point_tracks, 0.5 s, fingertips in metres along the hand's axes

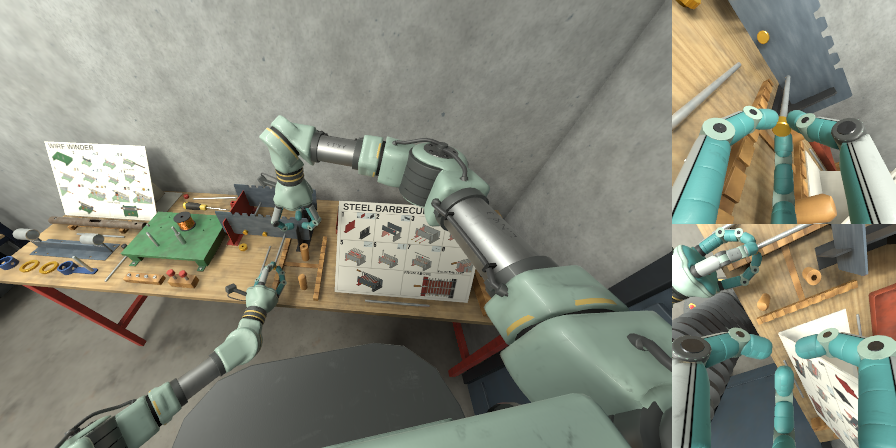R -101 2 625, 0 69 72, 84 -39 38, 24, tips 0 -20 132, 17 10 133, -17 10 132. L -203 142 752, 11 -66 74, 1 -74 -67, 11, tips 0 11 146, 12 -8 145, -12 -8 145. Base. Camera 1523, 0 -69 -72
0: (291.8, 188.4, 0.539)
1: (290.2, 227.2, 0.617)
2: (304.9, 220.7, 0.634)
3 thumb: (0.000, -0.020, 0.132)
4 index: (0.017, 0.010, 0.133)
5 middle: (-0.017, 0.010, 0.132)
10: (259.5, 300.6, 0.663)
11: (271.6, 263.9, 0.742)
12: (273.2, 269.8, 0.762)
13 thumb: (0.000, 0.011, 0.146)
14 index: (0.012, -0.008, 0.145)
15 middle: (-0.012, -0.008, 0.145)
base: (0.000, 0.000, 0.000)

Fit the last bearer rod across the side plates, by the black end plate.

4 index: (0.018, 0.010, 0.132)
5 middle: (-0.018, 0.011, 0.132)
10: (268.2, 277.0, 0.717)
11: (278.5, 244.4, 0.794)
12: (280.1, 251.7, 0.819)
13 thumb: (0.000, -0.009, 0.133)
14 index: (-0.020, 0.007, 0.121)
15 middle: (0.020, 0.007, 0.120)
